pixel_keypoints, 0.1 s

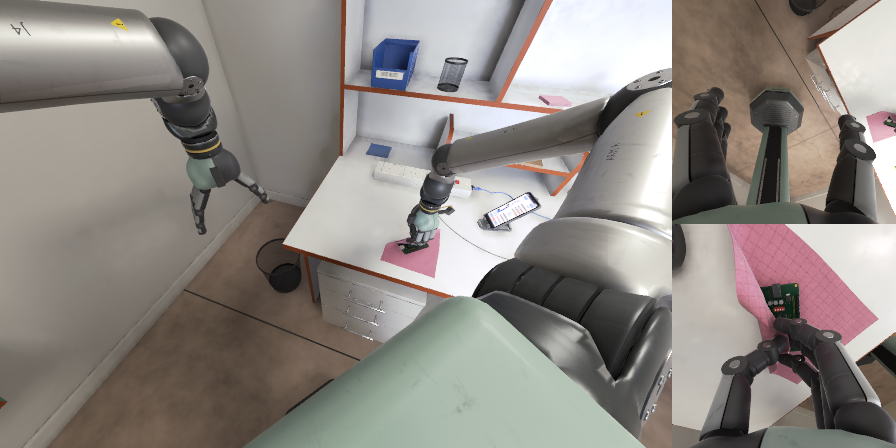R 271 50 768, 0 67 74, 31 71 -64, 0, tips 0 -5 144, 23 -2 144, 0 11 149, -23 -3 144. L -235 -34 513, 0 67 74, 85 -39 35, 126, tips 0 76 145, 23 -74 147, 0 -74 147, -23 -74 147. Base. Camera 650, 0 -67 -74

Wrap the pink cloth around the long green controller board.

R589488495576520499581530490t500510495i500500500m500487495r500500500 L376409500 B500500500
